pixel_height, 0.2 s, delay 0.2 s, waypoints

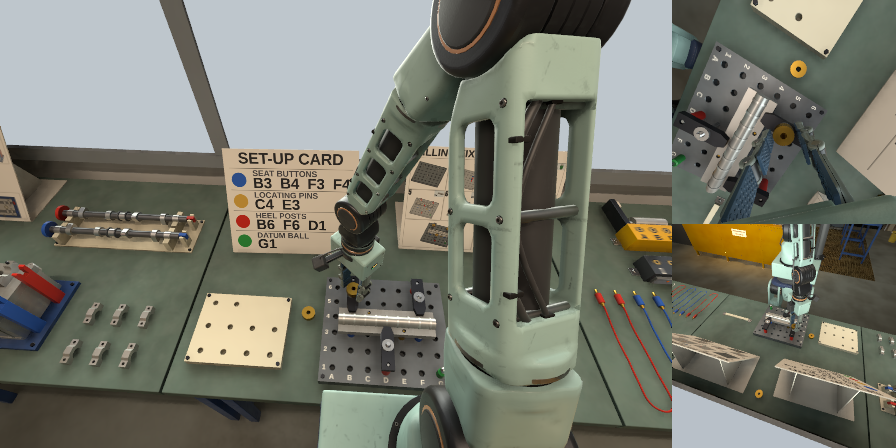R 41 677 361, 0 100 1, -68 -1 73, 40. Base. Camera 786, 0 77 63, 100 0 0

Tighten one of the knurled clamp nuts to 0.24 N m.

R353286109500471500500 B500500500
